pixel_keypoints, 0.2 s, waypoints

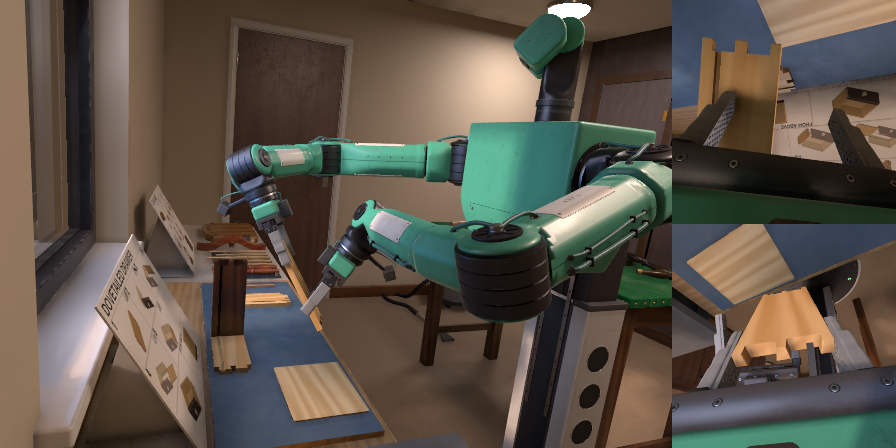R -106 67 928, 37 92 10, -1 -10 99, 76. L -49 159 891, -61 78 14, -11 10 -99, 92. Base. Camera 506, 9 -98 -19

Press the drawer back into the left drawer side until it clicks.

R426467493449547496442545483 L508559497466635497475615491 B500500500
